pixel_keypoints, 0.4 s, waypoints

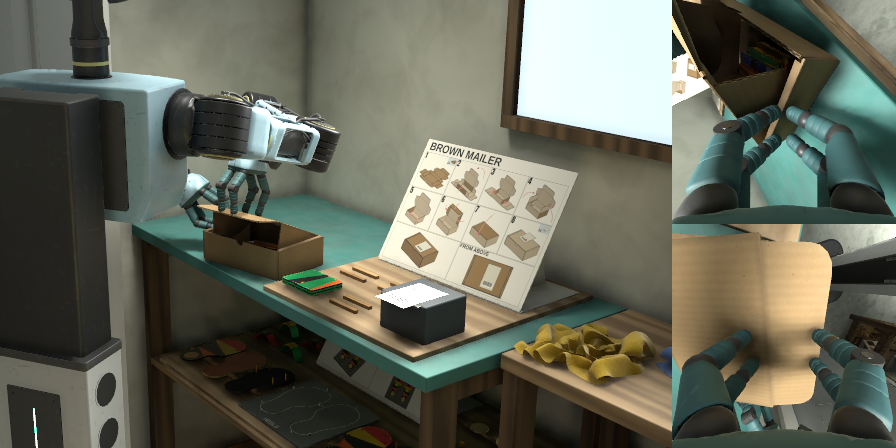R -211 -36 2105, -18 98 8, -60 -5 -80, 62, tips 18 -42 131, 19 37 131, -19 37 131, -19 -37 131. L -272 -4 2256, 68 74 4, -70 62 35, 4, tips 18 10 130, 19 -10 131, -19 -10 131, -19 10 131. Base. Camera 1561, 2 -96 -28

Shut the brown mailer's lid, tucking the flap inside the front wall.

R403400489415475498391483503t500505500i500494499m500494499r500506500 L350446501382505501387499502t500500500i500522491m500499500r500500500 B500500500
